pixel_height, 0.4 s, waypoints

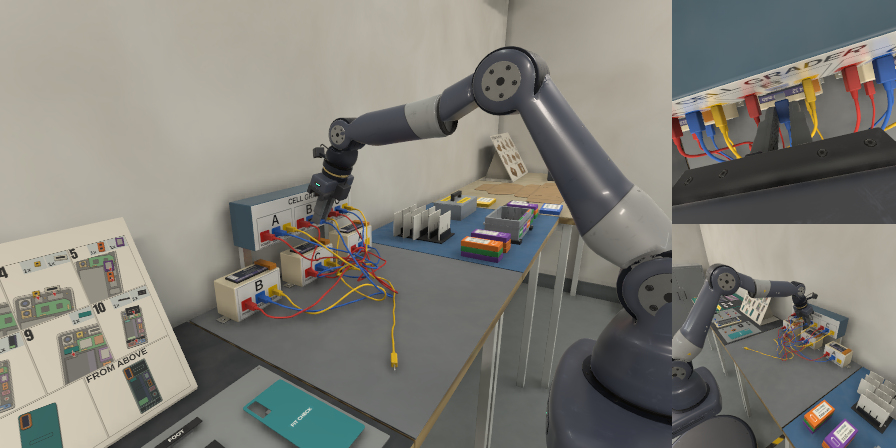R -49 240 894, -34 91 26, 60 0 80, 16. Base. Camera 410, -1 28 96, 100 4 0

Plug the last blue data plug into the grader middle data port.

R318216170499500501484 B500500500
